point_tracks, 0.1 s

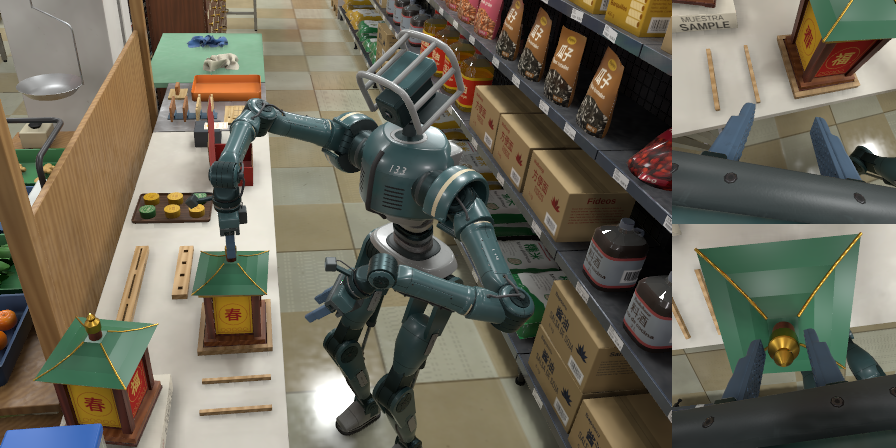R -266 60 1496, -4 83 55, -21 -54 81, 41. L -47 196 1386, -70 45 55, 30 -51 81, 58. Base. Camera 1154, 4 -84 -55
0: (226.5, 206.2, 1.430)
1: (230.4, 253.7, 1.471)
2: (228.8, 239.7, 1.521)
10: (352.0, 286.5, 1.320)
11: (320.3, 296.6, 1.417)
12: (309.6, 317.4, 1.355)
base: (0.000, 0.000, 0.000)

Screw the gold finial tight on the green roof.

0: (226.4, 206.1, 1.430)
1: (230.4, 254.2, 1.470)
2: (228.7, 239.2, 1.523)
